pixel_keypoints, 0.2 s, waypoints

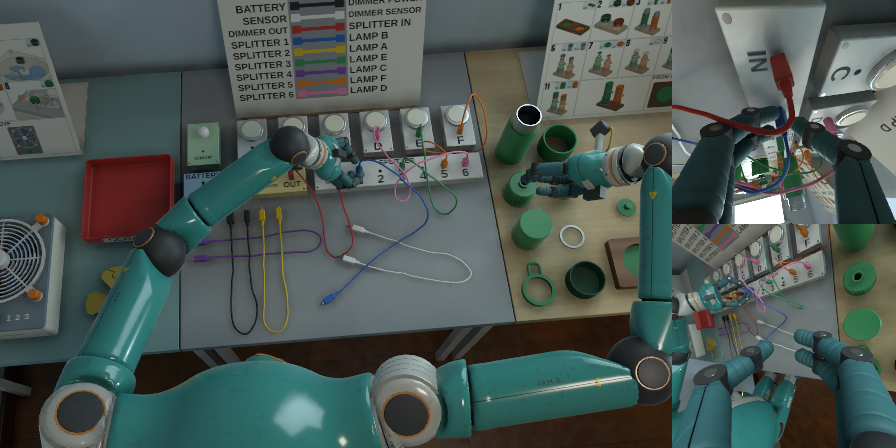R 347 -74 1106, -53 8 84, 83 23 50, 21, tips 0 -19 146, 12 18 147, -12 19 147. L 38 -121 1359, 52 9 85, -7 -99 14, 13, tips 0 16 145, 12 -13 146, -12 -16 146. Base. Camera 1270, 0 -37 -93

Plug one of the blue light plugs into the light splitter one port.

R744426510676436508691455505t500500500i500500500m500501500 L482394487512395488513425487t500505500i500494502m500497500 B500499500
